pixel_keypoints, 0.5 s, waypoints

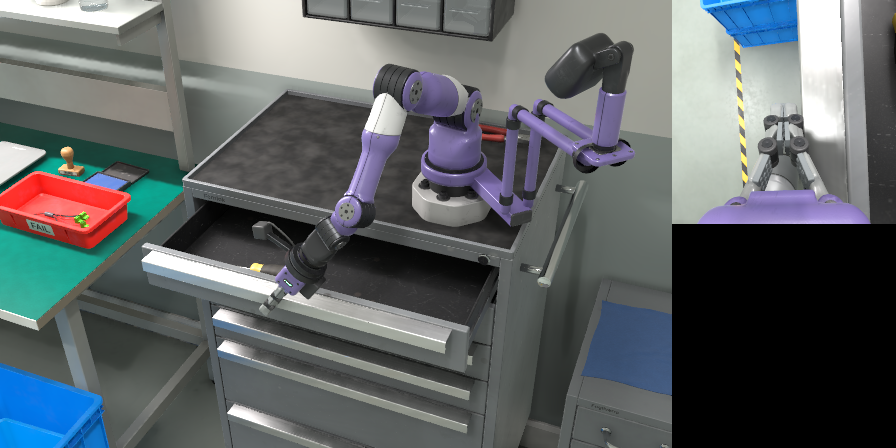R -115 140 1402, -52 60 60, 42 -43 80, 0. Camera 963, -4 -83 -56

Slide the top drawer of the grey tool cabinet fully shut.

R491516551458572558464562556
